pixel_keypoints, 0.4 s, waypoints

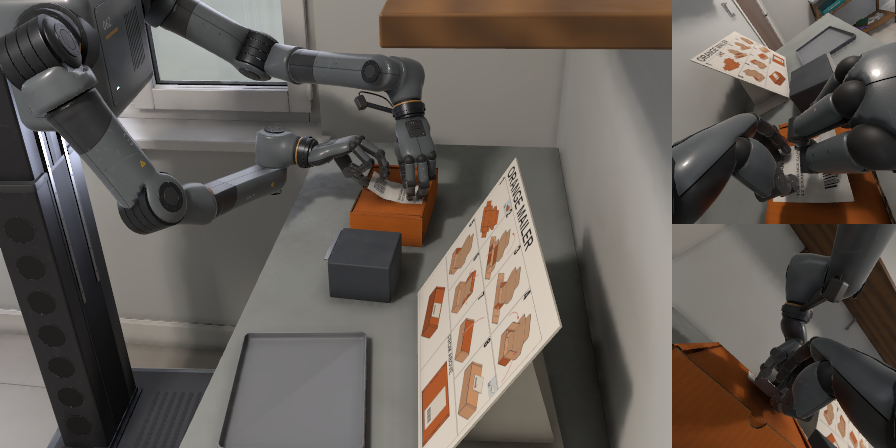R 82 -94 1503, 72 69 4, 62 -61 -50, 18, tips 17 29 124, 25 64 124, 6 64 124, -13 40 67. L 148 -72 1493, 5 86 51, -23 -48 84, 30, tips 17 -23 124, 26 -70 125, 6 -70 125, -13 -40 66. Base. Camera 778, -5 -86 -50

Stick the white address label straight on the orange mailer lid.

R497366500535436500545421502t500500500i500499500m500500500r500500499 L573363502569437504577456500t500502500i500499500m500498500r500500500 B500500500
